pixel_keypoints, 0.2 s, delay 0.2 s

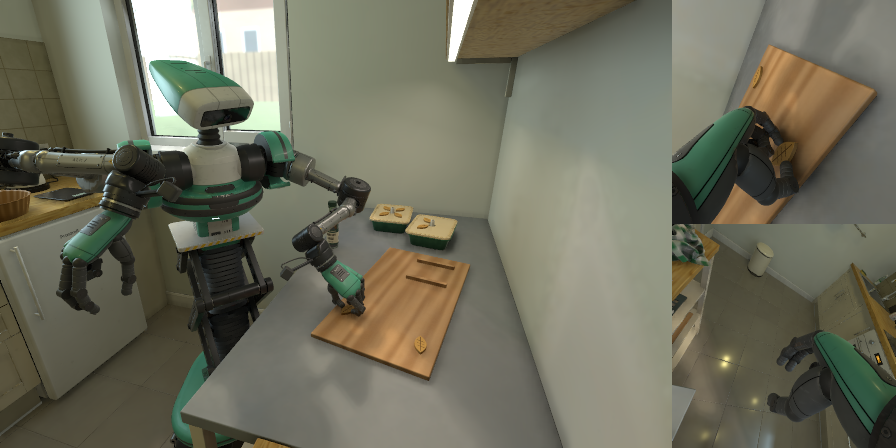R -373 118 557, 0 93 36, -51 31 -80, 40, tips 15 20 124, 24 74 125, 6 74 125, -10 40 66, -22 39 59. L 35 227 883, 19 81 55, -75 -24 61, 12, tips 17 -27 105, 18 -65 106, 6 -44 72, -9 -40 64, -21 -39 58. Base. Camera 540, 0 -93 -36

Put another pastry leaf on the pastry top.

R254505500291594496256619503t500500500m500500500r500500500l500500500 L504574496509622494516627499t501497500i501504500m500500496r500500497l501500497 B500500500
